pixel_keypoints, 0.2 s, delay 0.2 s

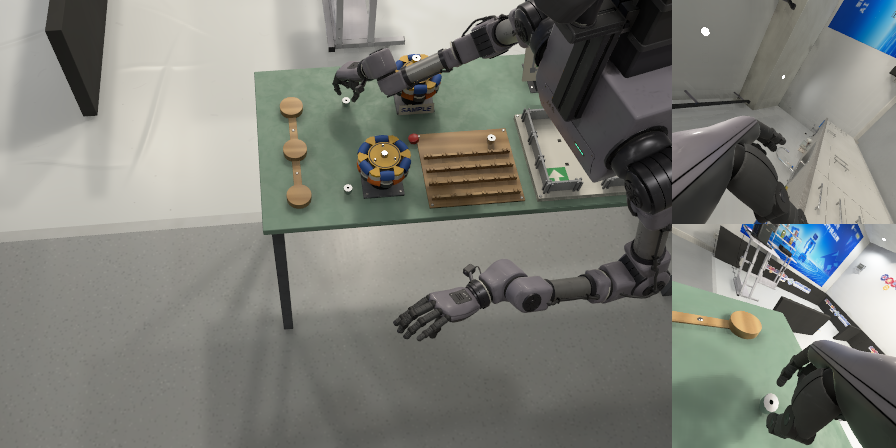R 35 -400 2224, -1 51 86, -77 -55 32, 21, tips 15 21 124, 23 72 126, 5 44 75, -11 40 66, -27 38 60. L 177 229 1567, -59 74 30, 68 27 68, 96, tips 15 12 123, 26 -105 124, 5 -106 125, -16 -106 122, -40 -102 103. Base. Camera 2556, 1 -51 -86

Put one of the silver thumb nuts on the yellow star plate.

R510272509516318508503306509t500500500i500500500m500500500r500500500l500500500
